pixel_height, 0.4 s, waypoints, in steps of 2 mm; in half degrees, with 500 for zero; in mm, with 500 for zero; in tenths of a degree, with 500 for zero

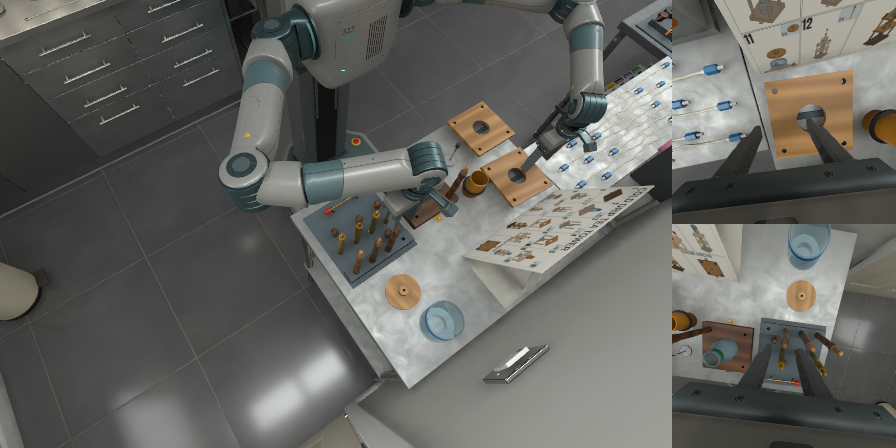R 182 855 374, 1 100 0, -83 1 -56, 46. L 675 1028 662, 0 100 0, -87 0 -49, 83. Base. Camera 1901, 2 92 39, 100 -2 0

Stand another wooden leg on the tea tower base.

R393234473500500502500 L535161436
